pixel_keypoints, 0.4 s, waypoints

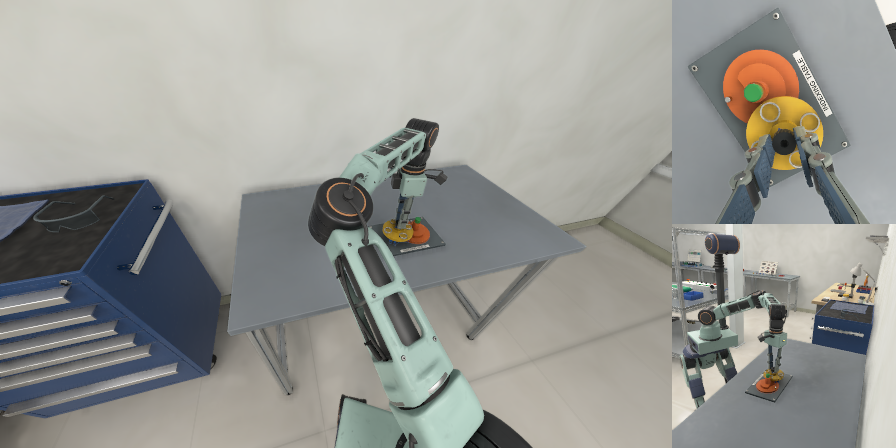R 218 -16 748, 2 75 66, -1 66 -75, 27. Base. Head 15 42. Camera 574, 0 -75 -66

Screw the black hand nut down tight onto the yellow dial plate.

R570446501566488489559495513 B500500500
